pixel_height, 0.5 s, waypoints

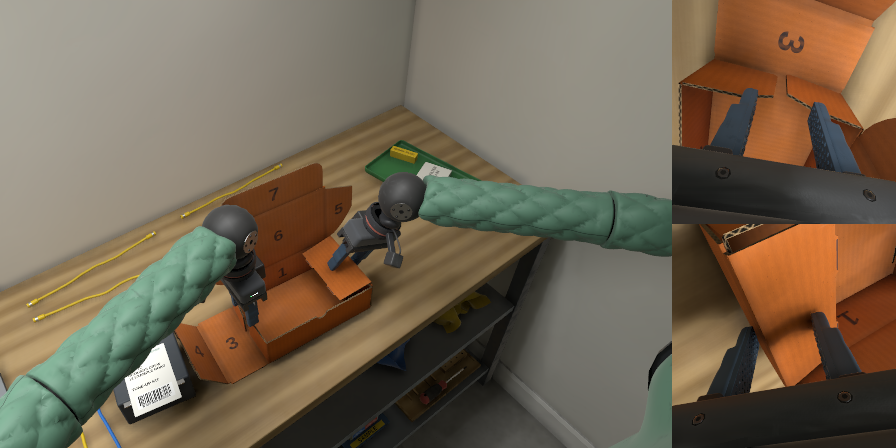R 24 840 709, -48 88 2, -76 -41 -50, 47. L -162 838 591, 0 100 0, -59 0 81, 45. Base. Camera 920, 1 72 70, 100 -1 0

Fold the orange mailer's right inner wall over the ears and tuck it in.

R342267053537504475486 L244310076499500499501 B500500500
